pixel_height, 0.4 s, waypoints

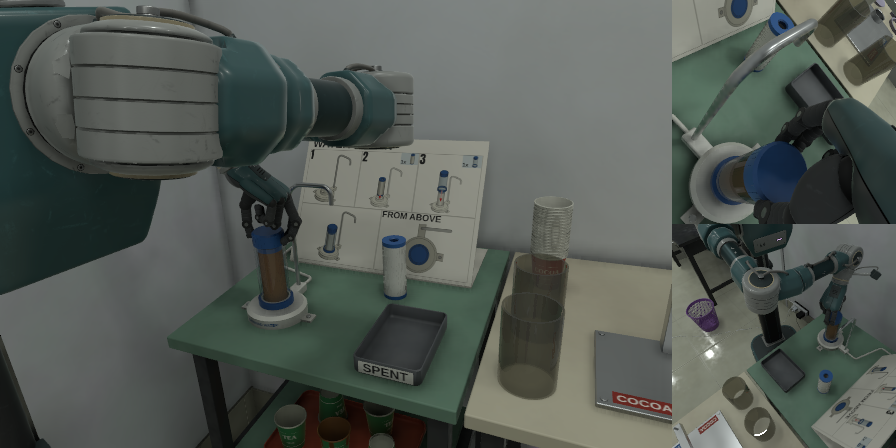R -147 333 822, -14 99 2, 98 14 -14, 50, tips 18 14 124, 24 80 125, 5 79 125, -10 40 63, -21 40 56. Camera 499, -3 37 93, 100 7 0

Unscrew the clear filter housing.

R268232167500425499485t500545484i498476495m501478493r500500496l500500498
